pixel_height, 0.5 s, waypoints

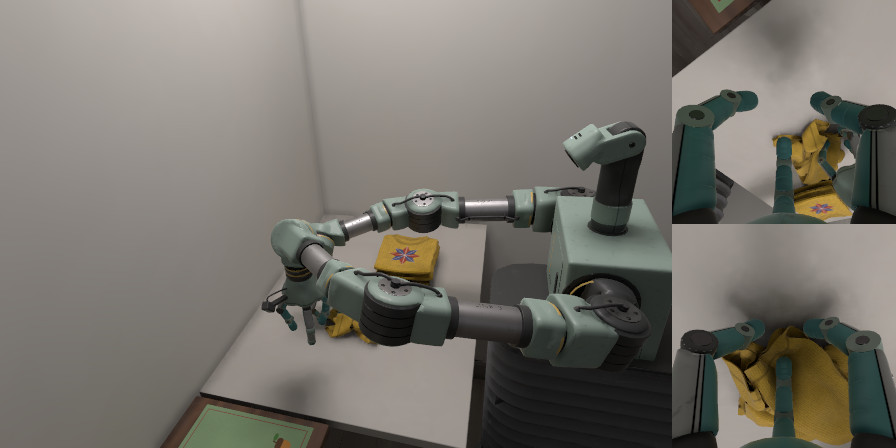R -101 845 1030, 0 100 0, 75 0 67, 44, tips 0 -30 146, 26 15 147, -26 15 146. L -131 710 816, 0 100 0, -95 0 31, 58, tips 0 37 146, 32 -18 147, -32 -18 147. Base. Camera 871, -5 48 88, 100 10 0

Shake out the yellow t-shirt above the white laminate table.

R328313020500500500501t500499501i500500500m500500500 L308327161500500500501t500500500i500500500m500500500
